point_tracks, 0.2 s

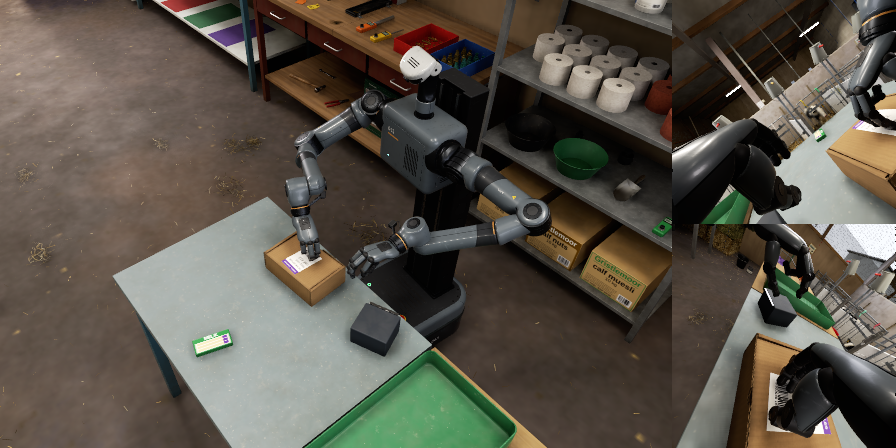R -82 91 1848, 0 72 69, 28 66 -69, 29, tips 17 24 123, 26 70 124, 6 69 124, -13 41 66. L 70 150 1696, -49 79 37, 71 12 69, 39, tips 17 -19 124, 26 -75 125, 6 -75 125, -13 -40 66. Base. Camera 1450, 0 -72 -70
0: (309.3, 224.5, 1.765)
1: (308.8, 245.0, 1.865)
2: (312.4, 255.1, 1.831)
3: (0.017, 0.024, 0.123)
4: (0.026, 0.070, 0.124)
5: (0.006, 0.069, 0.124)
6: (-0.013, 0.041, 0.066)
10: (377.7, 241.5, 1.652)
11: (363.9, 272.0, 1.716)
12: (350.8, 270.8, 1.676)
13: (0.017, -0.019, 0.124)
14: (0.026, -0.075, 0.125)
15: (0.006, -0.075, 0.125)
16: (-0.013, -0.040, 0.066)
base: (0.000, 0.000, 0.000)

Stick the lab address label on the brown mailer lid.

0: (306.8, 218.9, 1.756)
1: (306.1, 238.5, 1.861)
2: (310.4, 251.2, 1.818)
3: (0.017, 0.017, 0.123)
4: (0.027, 0.075, 0.124)
5: (0.006, 0.076, 0.124)
10: (377.8, 241.6, 1.652)
11: (364.0, 272.2, 1.717)
12: (350.9, 271.0, 1.676)
16: (-0.013, -0.040, 0.067)
